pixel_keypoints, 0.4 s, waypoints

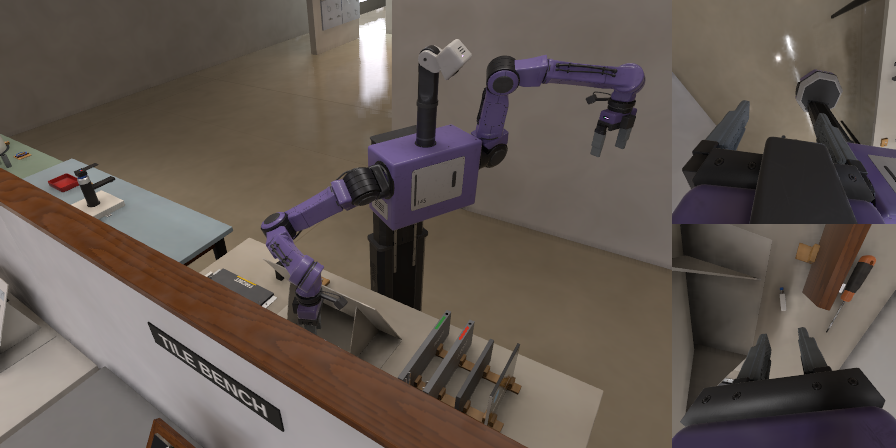R -60 296 1279, 7 83 56, -17 56 -81, 40. L 834 -233 1422, 6 83 56, -91 28 -31, 94. Base. Camera 1157, -6 -83 -56

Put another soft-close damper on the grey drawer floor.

R476644538483675536477700538 L780329500 B500500500
